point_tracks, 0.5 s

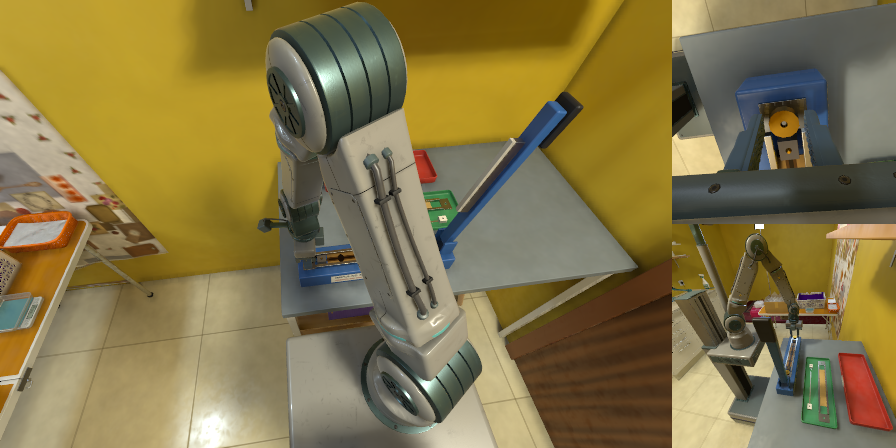R -74 88 764, 0 59 81, -8 -80 59, 36. Base. Head -8 54. Camera 760, 0 -59 -81
0: (303.0, 230.4, 0.667)
1: (307.3, 265.8, 0.747)
2: (306.7, 247.3, 0.780)
base: (0.000, 0.000, 0.000)
head: (-0.141, 0.943)

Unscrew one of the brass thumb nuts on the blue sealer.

0: (303.4, 230.2, 0.667)
1: (306.7, 261.4, 0.755)
2: (307.7, 251.1, 0.773)
